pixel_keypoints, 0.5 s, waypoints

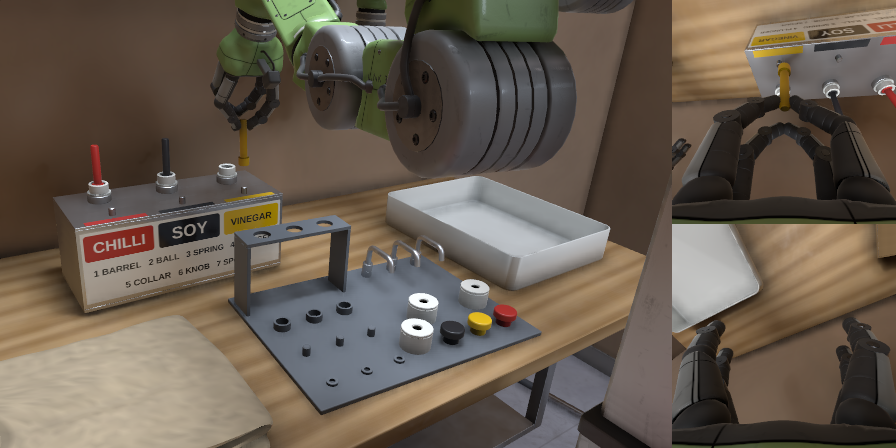R 58 -252 1232, -7 92 39, -97 2 -22, 126, tips 18 -74 147, 18 74 147, -18 74 147, -18 -74 147. L -153 -173 946, -25 67 69, -88 13 -45, 6, tips 18 11 146, 18 -11 146, -18 -4 146, -18 6 146. Base. Camera 501, 6 -92 -39

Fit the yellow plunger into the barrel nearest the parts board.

R532229501560319501492317501 L397239584383330580394329576t500484493i500522489m500525486r500476486 B500500500
